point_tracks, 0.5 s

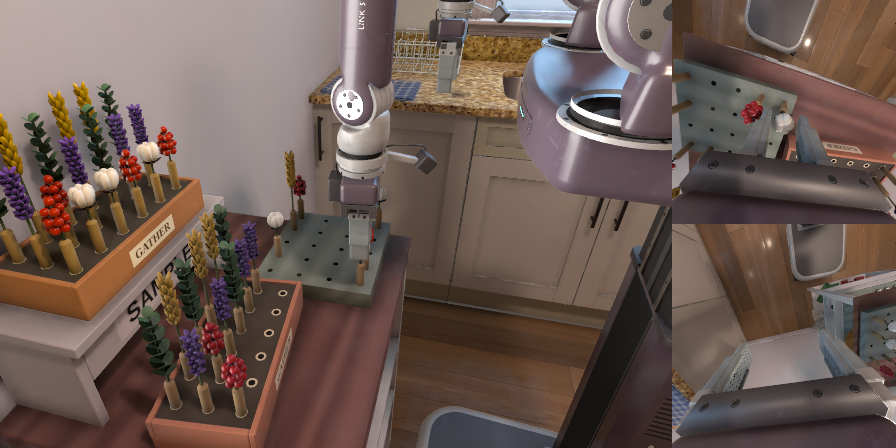R 233 -303 959, 1 84 54, -32 51 -80, 94. L 38 29 695, 2 85 53, -13 53 -84, 36. Base. Camera 511, -1 -84 -54
0: (453.5, 16.8, 0.895)
1: (449.4, 72.1, 1.005)
2: (442.7, 86.3, 0.914)
10: (360.8, 170.5, 0.631)
11: (358.2, 252.8, 0.672)
12: (361.4, 231.9, 0.719)
base: (0.000, 0.000, 0.000)

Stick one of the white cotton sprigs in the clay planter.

0: (453.9, 16.8, 0.894)
1: (449.6, 72.0, 1.004)
2: (443.0, 86.3, 0.914)
10: (361.5, 171.8, 0.632)
11: (359.3, 250.4, 0.680)
12: (361.5, 236.2, 0.711)
